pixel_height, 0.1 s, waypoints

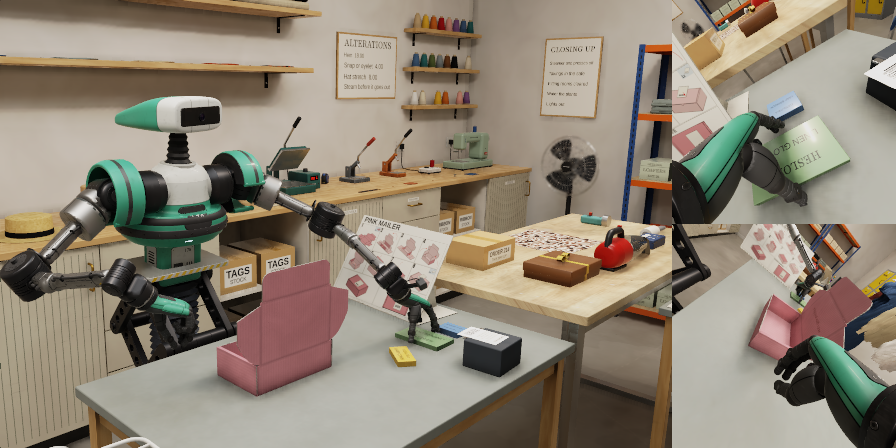R -355 583 1417, 11 99 8, 81 -14 57, 5, tips 14 36 124, 24 57 125, 6 56 125, -10 41 66, -21 39 59. L 265 706 1801, 15 98 -13, -70 1 -72, 96, tips 15 12 123, 24 -106 124, 7 -106 126, -10 -40 66, -22 -39 60. Base. Camera 726, 0 21 98, 100 -1 0

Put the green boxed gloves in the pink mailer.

R177341143500500500499t500500500i500500500m500500500r500500499l500500500 L423332020t500495500i500502501m499502499r500499499l500500500 B500500500
